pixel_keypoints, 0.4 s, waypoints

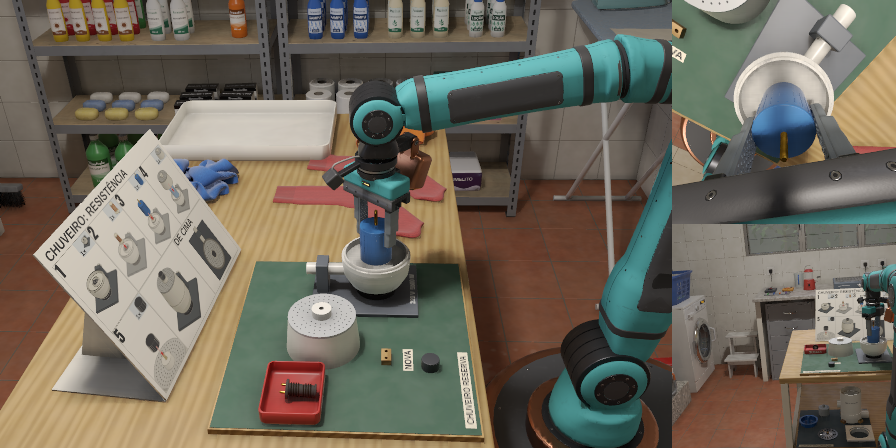R 70 15 1233, 3 85 53, -70 -36 61, 55. Camera 805, -3 -85 -53

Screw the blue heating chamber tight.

R539419499558525496520497502
